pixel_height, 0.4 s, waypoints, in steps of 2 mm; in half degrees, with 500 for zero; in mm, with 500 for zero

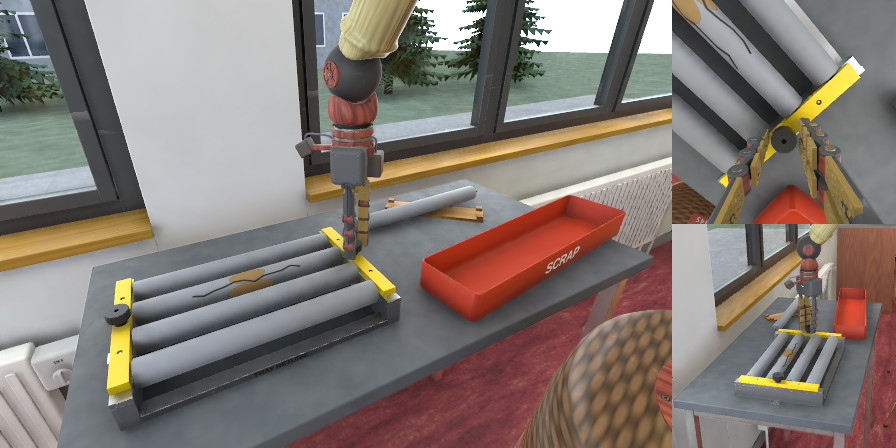R 21 320 552, 0 100 0, 25 0 97, 37. Camera 1254, -1 46 89, 100 3 0

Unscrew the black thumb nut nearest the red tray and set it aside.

R352241467500548500482
